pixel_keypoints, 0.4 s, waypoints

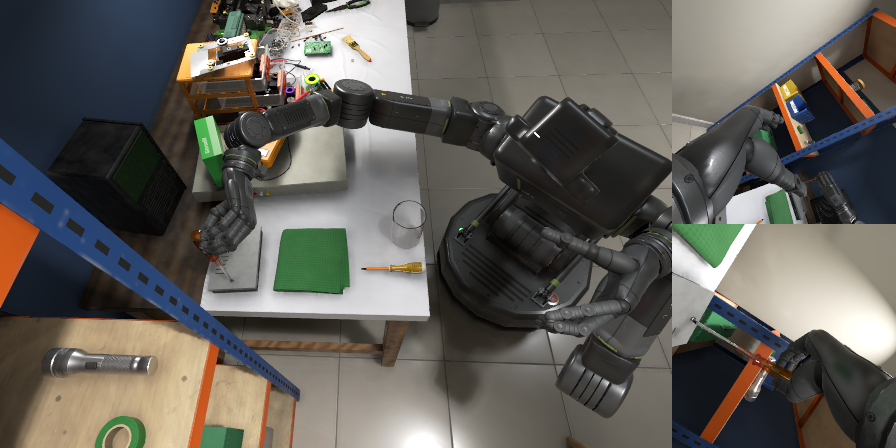R -231 36 676, -70 70 -14, 70 64 -32, 15, tips 15 30 124, 22 60 125, 4 60 124, -12 59 121, -28 57 110. L 285 67 497, -98 -18 13, 21 -88 41, 96, tips 15 12 123, 21 -106 124, 4 -106 125, -13 -107 122, -28 -104 102. Camera 1530, -7 -51 -86

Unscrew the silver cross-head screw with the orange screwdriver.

R430482475370524498373538502t503543478i497471485m501491496r501493498 L811602501712517500714640500
